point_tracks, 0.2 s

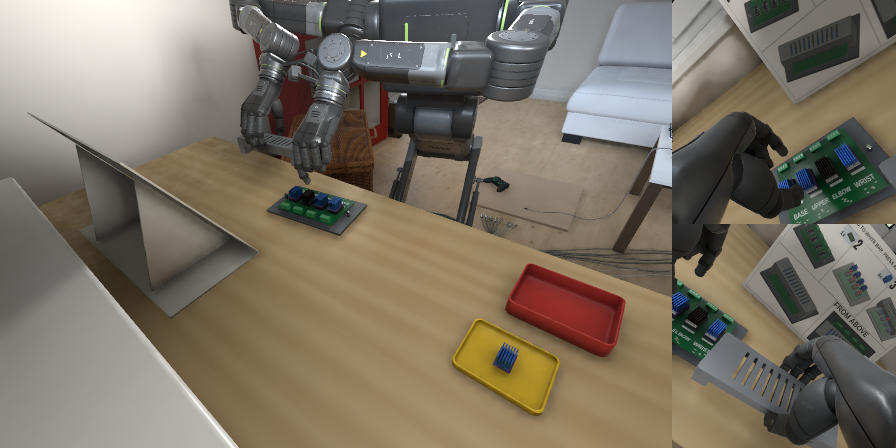R -160 -206 822, 8 79 60, -54 54 -64, 46, tips 15 17 124, 21 77 125, 4 78 125, -12 78 121, -27 75 110. L -45 -109 697, 9 79 61, 53 -55 64, 24, tips 15 -19 124, 15 -73 125, 6 -43 75, -10 -40 66, -22 -39 60. Camera 430, -8 -79 -60
0: (259.8, 89.6, 0.749)
1: (279.0, 134.8, 0.843)
2: (261.4, 145.0, 0.800)
3: (0.015, 0.017, 0.124)
4: (0.021, 0.077, 0.125)
5: (0.004, 0.078, 0.125)
6: (-0.012, 0.078, 0.121)
7: (-0.027, 0.075, 0.110)
10: (305.6, 114.5, 0.624)
11: (319.5, 166.4, 0.711)
12: (307.5, 175.9, 0.683)
13: (0.015, -0.019, 0.124)
14: (0.015, -0.073, 0.125)
15: (0.006, -0.043, 0.075)
16: (-0.010, -0.040, 0.066)
17: (-0.022, -0.039, 0.060)

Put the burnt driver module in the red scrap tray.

0: (259.8, 89.7, 0.750)
1: (277.0, 136.0, 0.838)
2: (263.5, 143.9, 0.806)
3: (0.015, 0.054, 0.112)
4: (0.020, 0.057, 0.121)
5: (0.005, 0.066, 0.122)
6: (-0.012, 0.071, 0.120)
7: (-0.027, 0.074, 0.110)
10: (297.3, 125.4, 0.650)
11: (311.4, 174.4, 0.736)
12: (299.4, 183.7, 0.708)
13: (0.015, -0.020, 0.124)
14: (0.015, -0.074, 0.125)
15: (0.006, -0.043, 0.074)
16: (-0.010, -0.041, 0.066)
17: (-0.021, -0.039, 0.059)
